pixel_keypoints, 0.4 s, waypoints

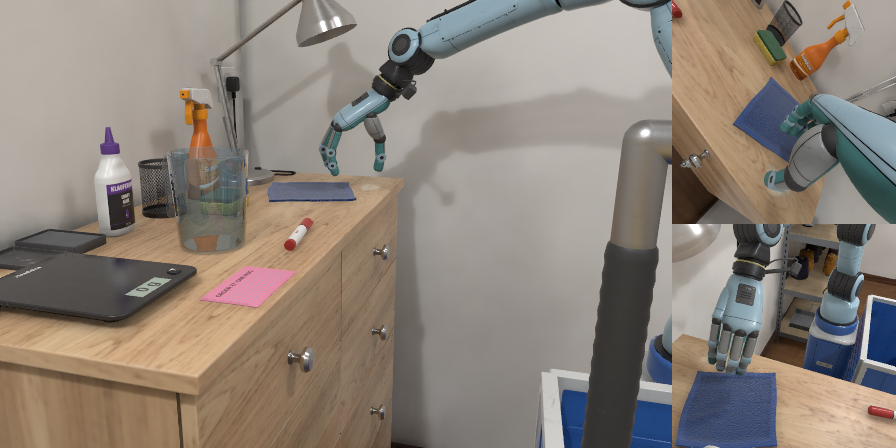R 43 -125 1288, 5 89 46, -100 7 -3, 74, tips 18 9 148, 25 101 149, 5 102 149, -15 102 145, -33 102 130. Camera 1156, 0 -97 -26

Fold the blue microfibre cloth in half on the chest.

R515352508538429508498434508t500502500i500498500m500498500r500498500
